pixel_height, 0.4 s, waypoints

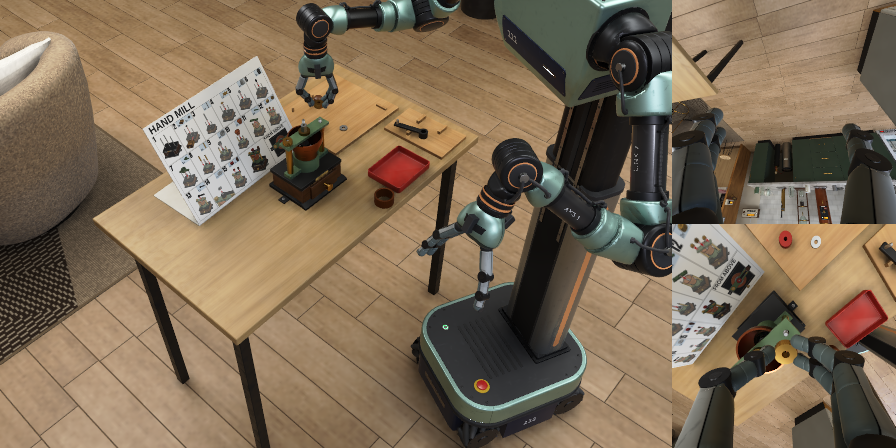R -71 1125 1511, 0 100 0, 99 0 12, 17, tips 0 -18 145, 12 15 147, -12 17 147. L 188 972 786, -38 89 -24, 53 0 -85, 126, tips 0 75 145, 12 -74 147, -12 -74 147. Base. Camera 1382, -2 73 69, 100 2 0

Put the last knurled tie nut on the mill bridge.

R317102251500497500485t500507498i500493497m500493498 L452274411500500500500 B500500500
